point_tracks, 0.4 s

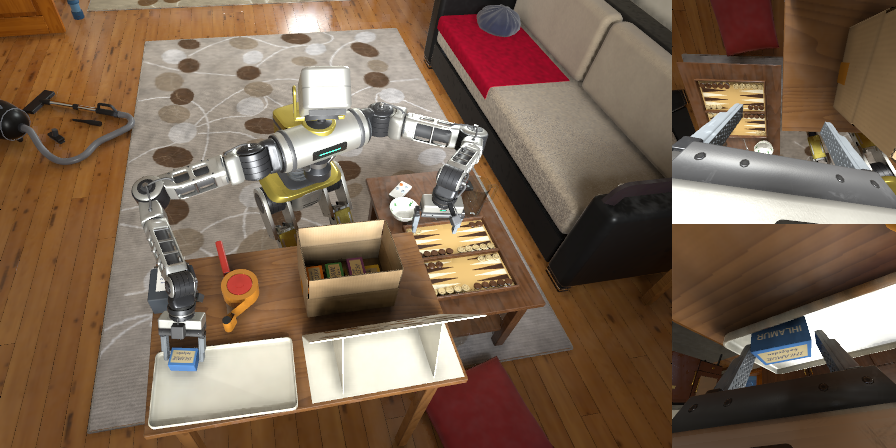R -405 352 1230, -5 95 30, 100 4 2, 83. L 292 13 1370, -4 65 76, -100 -4 -2, 109. Base. Camera 1215, 4 -65 -76
0: (181.1, 314.6, 1.194)
1: (164.2, 353.8, 1.229)
2: (202.8, 355.3, 1.232)
10: (442.1, 199.6, 1.278)
11: (411.7, 226.5, 1.368)
12: (454.8, 228.2, 1.371)
base: (0.000, 0.000, 0.000)

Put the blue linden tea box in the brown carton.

0: (181.5, 315.6, 1.198)
1: (165.8, 354.7, 1.233)
2: (202.1, 356.1, 1.235)
10: (442.2, 199.6, 1.278)
11: (411.8, 226.5, 1.368)
12: (454.8, 228.1, 1.371)
